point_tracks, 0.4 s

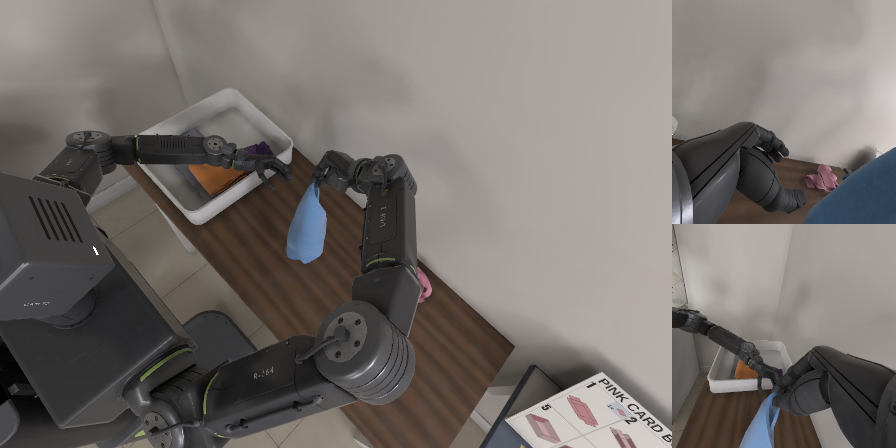R -40 -91 730, -59 40 70, -22 -91 34, 0, tips 11 34 105, 18 44 106, 3 44 106, -11 38 102, -23 40 92. L -162 -124 995, 61 79 -6, -75 54 -38, 44, tips 13 -11 105, 18 -67 105, 4 -68 105, -11 -69 102, -24 -70 92. Base. Camera 1828, 13 -45 -89
0: (351.6, 148.9, 0.646)
1: (317.3, 184.2, 0.726)
2: (315.4, 176.0, 0.733)
3: (0.011, 0.034, 0.105)
4: (0.018, 0.044, 0.106)
5: (0.003, 0.044, 0.106)
6: (-0.011, 0.038, 0.102)
7: (-0.023, 0.040, 0.092)
10: (254.6, 147.8, 1.002)
11: (270.0, 185.7, 0.983)
12: (288.0, 174.7, 1.007)
13: (0.013, -0.011, 0.105)
14: (0.018, -0.067, 0.105)
15: (0.004, -0.068, 0.105)
16: (-0.011, -0.069, 0.102)
17: (-0.024, -0.070, 0.092)
base: (0.000, 0.000, 0.000)

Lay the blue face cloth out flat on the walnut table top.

0: (347.2, 142.2, 0.663)
1: (314.7, 185.7, 0.727)
2: (311.6, 178.5, 0.736)
3: (0.013, 0.043, 0.102)
4: (0.017, 0.039, 0.104)
5: (0.003, 0.040, 0.104)
10: (261.7, 145.0, 1.013)
11: (270.9, 184.0, 0.988)
12: (290.6, 175.5, 1.010)
13: (0.013, -0.010, 0.105)
15: (0.004, -0.069, 0.105)
16: (-0.011, -0.068, 0.102)
